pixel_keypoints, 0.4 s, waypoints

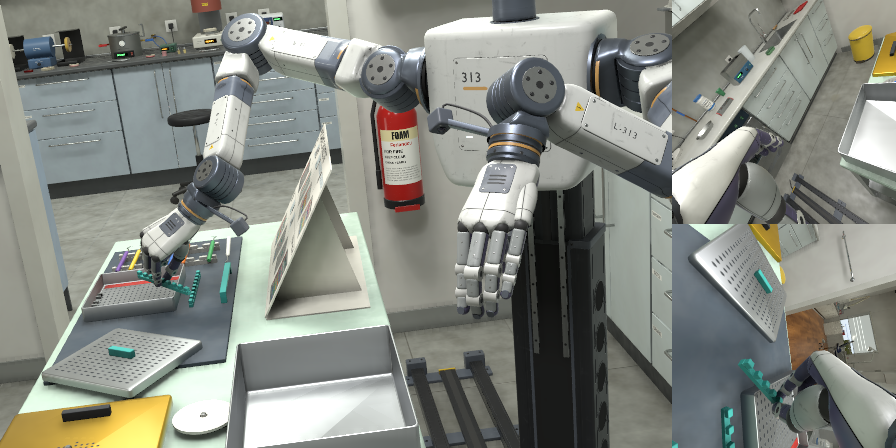R -327 102 1677, -24 74 63, -74 29 -61, 0, tips 15 37 124, 16 55 126, 7 44 65, -9 40 59, -20 38 54. L 172 68 1007, 11 95 30, 51 -31 80, 96, tips 15 12 123, 21 -106 124, 4 -106 125, -13 -107 122, -28 -104 102. Base. Camera 631, -11 -95 -30

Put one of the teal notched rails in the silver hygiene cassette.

R322506517310578508304584506t501510497i502489497m500500500r500500500l501500500 L644436500 B500500500
